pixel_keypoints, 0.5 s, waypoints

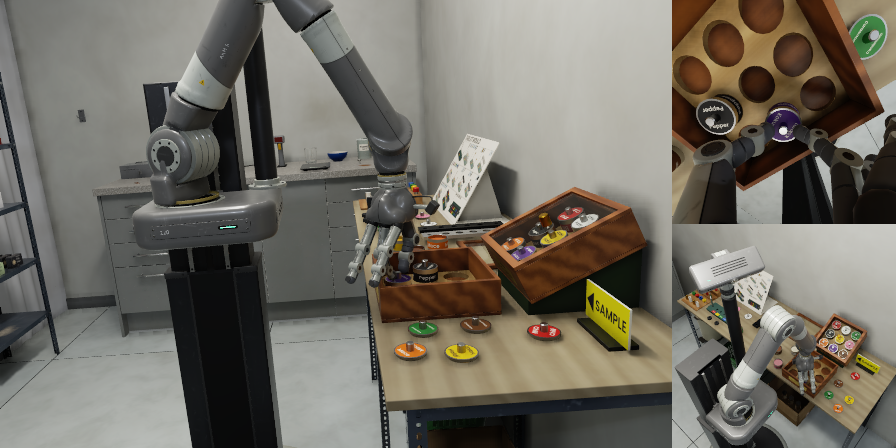R 132 93 1155, 8 97 23, -64 23 -74, 24, tips 0 -25 175, 30 125 156, 0 22 177, -30 122 159. Base. Camera 439, -8 -97 -23

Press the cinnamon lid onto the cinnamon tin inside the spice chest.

R558468494565547491556553497t500505498i500497503m500492497r500501499 B500500500
